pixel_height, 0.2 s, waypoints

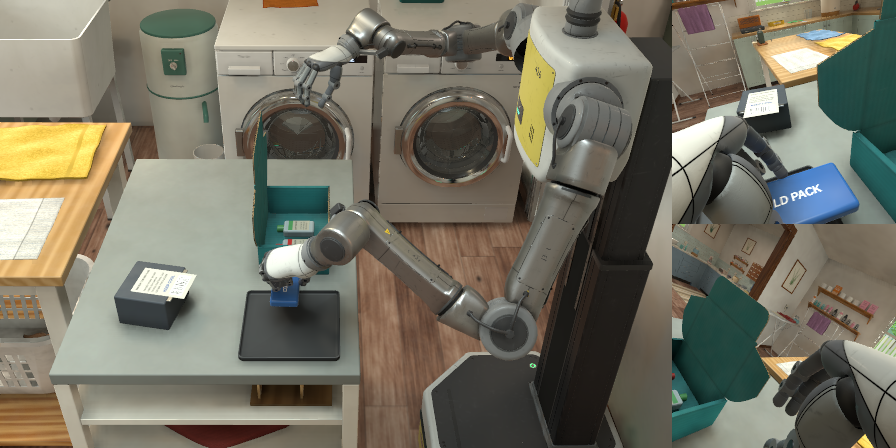R -50 850 1684, -29 92 -27, -80 -39 -46, 32, tips 15 27 134, 25 75 135, 7 75 135, -11 75 131. L -97 989 1168, -1 91 42, 100 1 2, 32, tips 13 -18 134, 18 -84 135, 7 -48 68, -11 -46 61. Base. Camera 1084, 0 59 81, 100 0 0

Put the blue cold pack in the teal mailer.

R307098245489510493501t500500500i500500500m500501500r500501500 L295261116500501499485t502470493i503530493m500500500r500499500 B500500500
